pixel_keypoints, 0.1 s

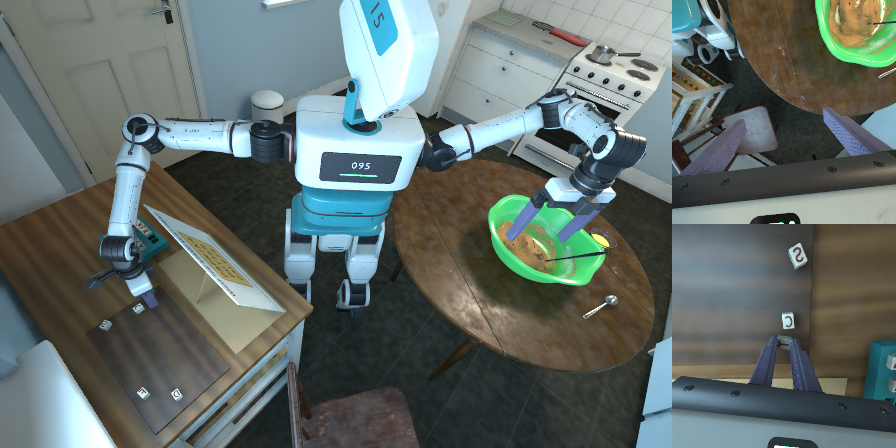R -551 225 1000, -12 64 76, -62 -64 45, 22. L 492 27 817, -12 64 75, 99 2 14, 128. Base. Camera 1003, 12 -64 -75

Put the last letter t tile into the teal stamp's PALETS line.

R301576490316614494313602488 L731464500 B500500500
